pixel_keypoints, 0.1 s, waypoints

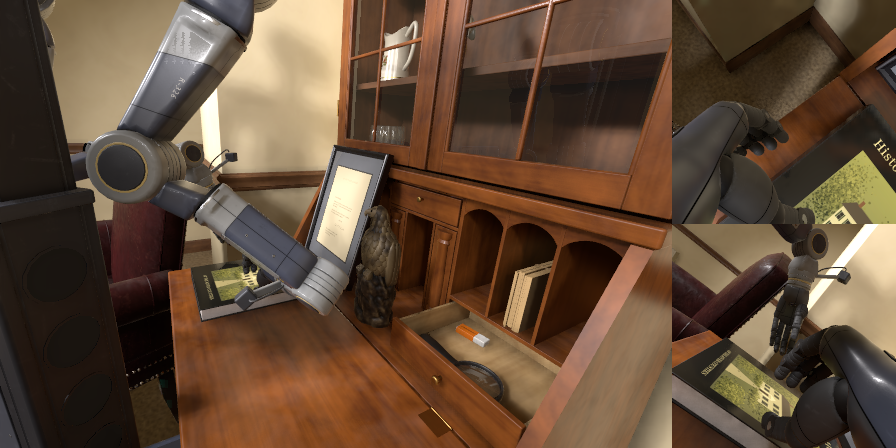R -172 115 662, -43 54 72, -43 -83 36, 34, tips 15 23 124, 21 71 125, 4 71 125, -12 72 122, -28 74 109. L -277 26 875, 53 83 -17, 16 -30 -94, 70, tips 15 -4 125, 21 -89 126, 4 -89 125, -12 -90 122, -27 -92 108. Camera 1127, 4 -95 -31

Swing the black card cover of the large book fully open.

R433546498421605496411566499t500500500i500500500m500500500r500501500l500500500 L379463499396507494401523503t500500500i500500500m500500500r500500500l500500500
